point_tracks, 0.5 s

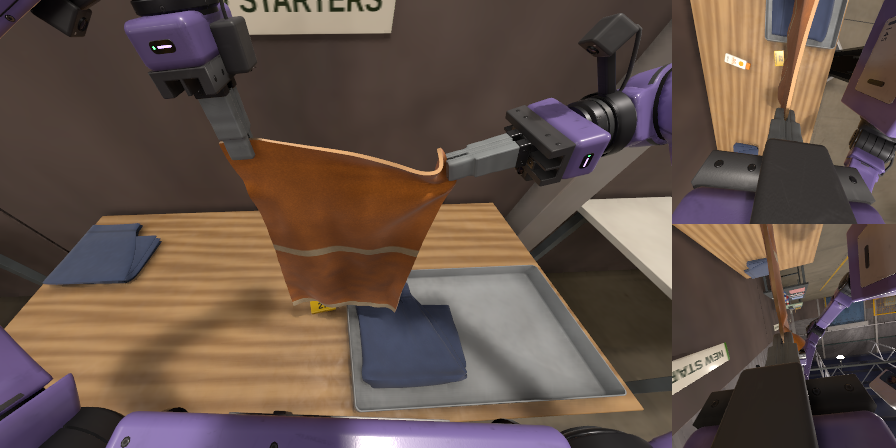R 155 -76 290, -93 23 30, -2 76 -66, 3. L -116 -96 277, 9 66 75, -2 75 -66, 3. Base. Camera 735, 0 -66 -75
0: (569.1, 132.4, 0.255)
1: (451.8, 159.7, 0.298)
2: (457.5, 169.9, 0.283)
10: (182.1, 13.6, 0.187)
11: (237.9, 150.4, 0.269)
12: (243.4, 140.6, 0.284)
base: (0.000, 0.000, 0.000)

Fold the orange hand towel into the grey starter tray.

0: (566.7, 132.1, 0.255)
1: (450.3, 160.2, 0.297)
2: (455.3, 169.2, 0.284)
10: (178.0, 12.3, 0.185)
11: (235.8, 149.5, 0.269)
12: (240.8, 141.0, 0.282)
base: (-0.021, -0.002, 0.158)
